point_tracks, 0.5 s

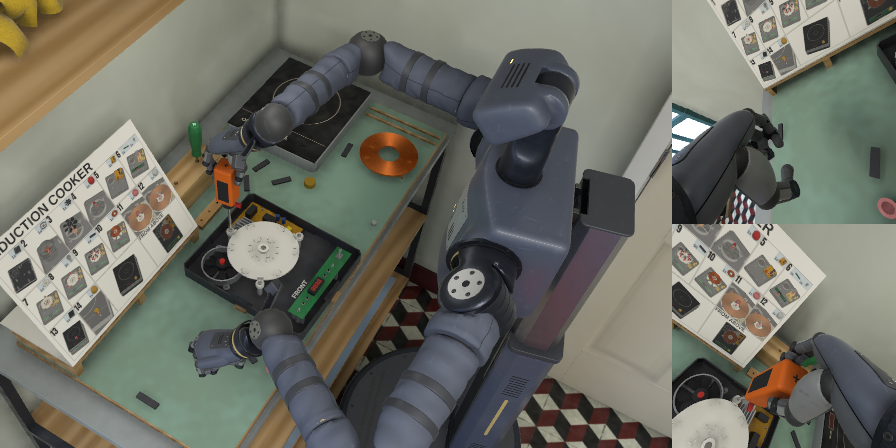R -232 -103 1552, -8 61 79, -90 -39 21, 36, tips 15 20 124, 24 70 125, 6 72 125, -10 43 56, -22 42 51. L -224 266 1408, -8 61 79, 98 20 -5, 14, tips 18 -26 107, 17 -67 108, 6 -44 74, -10 -40 66, -21 -39 59. Base. Camera 2253, 8 -61 -79
0: (222.6, 134.5, 1.457)
1: (236.6, 179.3, 1.547)
2: (213.8, 169.4, 1.558)
3: (0.015, 0.020, 0.124)
4: (0.024, 0.070, 0.125)
5: (0.006, 0.072, 0.125)
6: (-0.010, 0.043, 0.056)
7: (-0.022, 0.042, 0.051)
10: (214.8, 330.8, 1.313)
11: (226.4, 363.9, 1.407)
12: (209.2, 360.2, 1.409)
13: (0.018, -0.026, 0.107)
14: (0.017, -0.067, 0.108)
15: (0.006, -0.044, 0.074)
16: (-0.010, -0.040, 0.066)
17: (-0.021, -0.039, 0.059)
base: (0.000, 0.000, 0.000)

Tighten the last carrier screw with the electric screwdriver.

0: (223.4, 136.2, 1.462)
1: (234.0, 179.5, 1.553)
2: (217.7, 172.0, 1.562)
3: (0.020, 0.060, 0.109)
4: (0.021, 0.050, 0.119)
5: (0.005, 0.051, 0.117)
6: (-0.010, 0.043, 0.055)
7: (-0.021, 0.041, 0.051)
10: (214.2, 330.9, 1.314)
11: (226.0, 363.9, 1.407)
12: (208.8, 360.2, 1.409)
13: (0.017, -0.026, 0.107)
14: (0.018, -0.067, 0.108)
17: (-0.021, -0.039, 0.060)
